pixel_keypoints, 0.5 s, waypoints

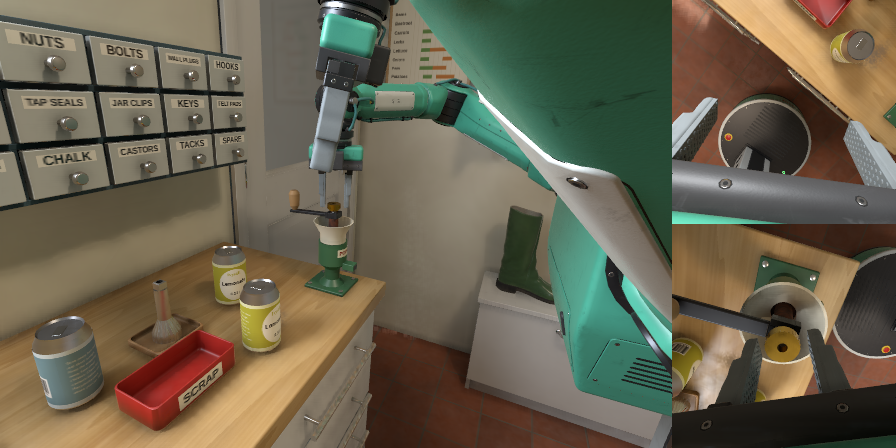R -3 -50 784, -3 94 33, 100 4 -1, 40. L -15 -81 393, -22 93 30, -5 -32 95, 110. Camera 412, 3 -95 -33

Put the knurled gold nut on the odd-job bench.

R499383501492461532503471467 L511212500
